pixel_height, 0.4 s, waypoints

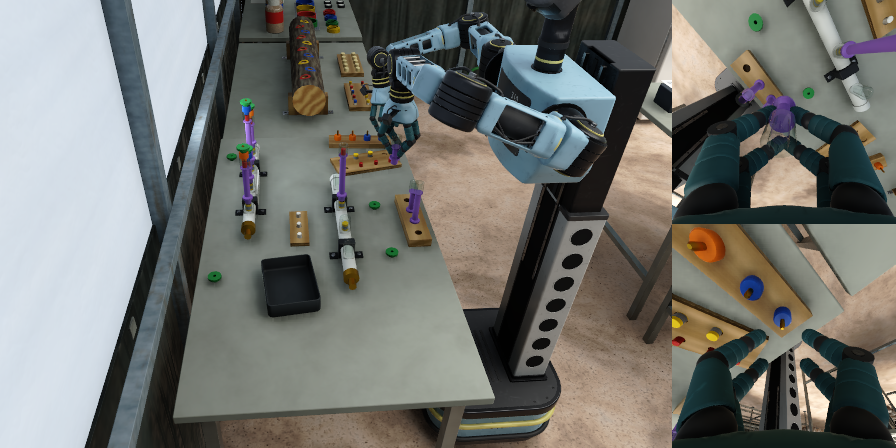R 189 827 1630, 18 97 -16, 65 0 76, 36, tips 19 -26 131, 19 26 131, -19 26 131, -19 -26 131. L 175 679 1213, 3 100 -1, -86 3 51, 9, tips 18 11 129, 19 -13 130, -19 -4 127, -19 5 127. Base. Camera 904, 1 61 79, 100 -2 0

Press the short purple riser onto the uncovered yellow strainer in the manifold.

R386124077500500500501t500500500i500500500m500500500r500500500 L369160230499493499491t500473484i500542467m500533472r500467473
